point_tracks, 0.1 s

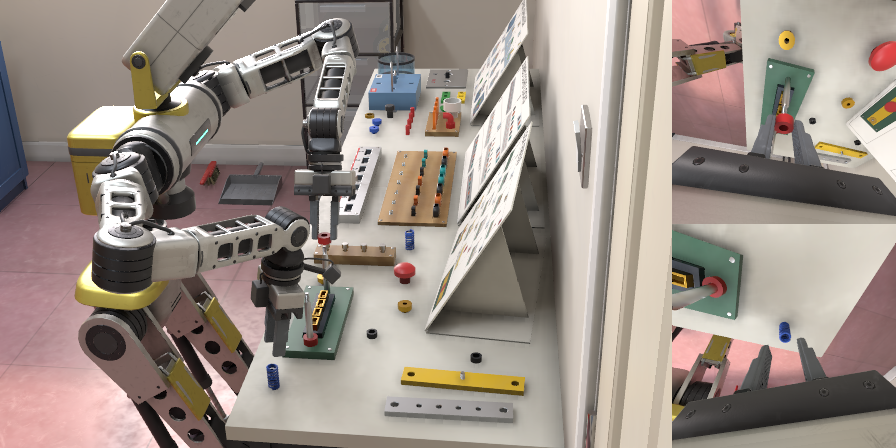R -103 199 1621, -11 91 39, 35 40 -85, 37. L -22 18 1842, -1 100 9, 98 3 -17, 25. Base. Camera 986, -5 -89 -45
0: (280.1, 277.5, 1.574)
1: (269.0, 332.7, 1.645)
2: (279.0, 349.7, 1.597)
10: (324.2, 169.6, 1.831)
11: (335.0, 232.7, 1.838)
12: (312.1, 232.0, 1.845)
base: (0.000, 0.000, 0.000)

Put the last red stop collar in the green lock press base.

0: (280.1, 277.4, 1.574)
1: (269.1, 332.5, 1.645)
2: (279.1, 349.6, 1.597)
10: (324.1, 170.9, 1.833)
11: (332.3, 233.8, 1.841)
12: (314.6, 233.3, 1.847)
